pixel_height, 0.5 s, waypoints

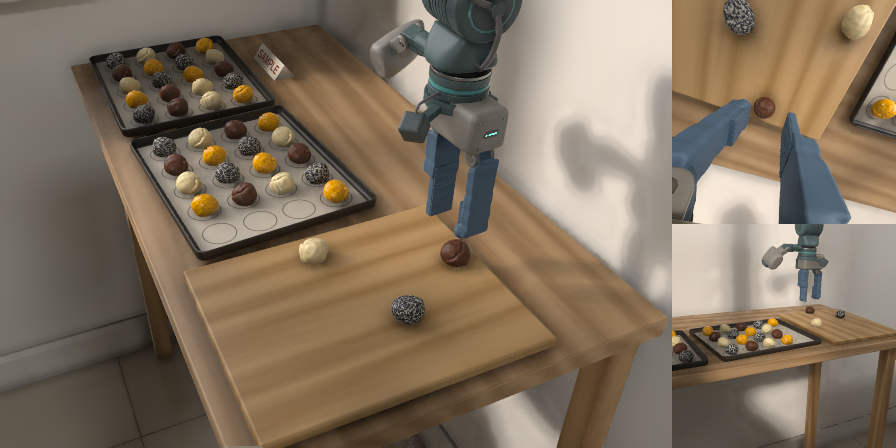R 125 480 687, -2 100 0, -49 -1 87, 43. Camera 555, 0 59 80, 100 0 0

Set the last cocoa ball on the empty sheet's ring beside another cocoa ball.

R448214066500500499500
